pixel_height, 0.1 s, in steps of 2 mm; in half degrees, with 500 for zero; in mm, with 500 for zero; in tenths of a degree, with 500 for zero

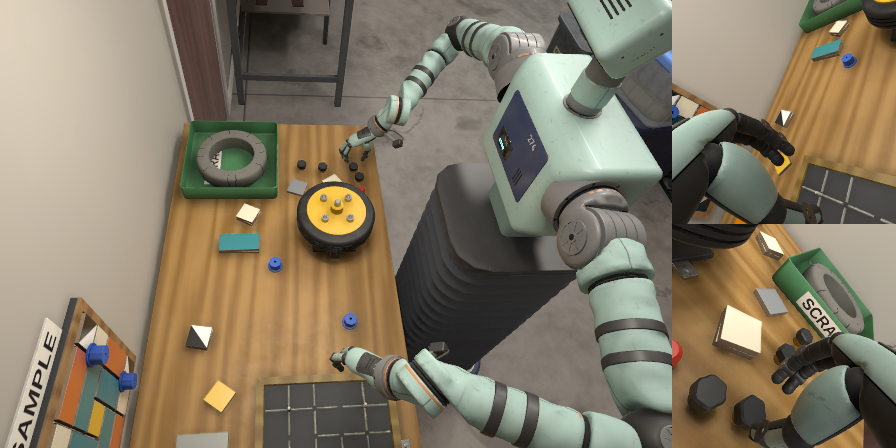R 146 990 917, 0 100 0, -99 0 -11, 36, tips 13 15 105, 20 64 106, 5 64 105. L 109 795 219, 0 100 0, 86 -1 -51, 47, tips 13 -9 105, 20 -69 106, 6 -69 105. Base. Camera 1898, 7 83 56, 100 -9 0

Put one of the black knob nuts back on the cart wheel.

R354158454500500500499t500500500i500501500m500500500 L356372552500500500501t500500500i500500500m500501500 B500500500
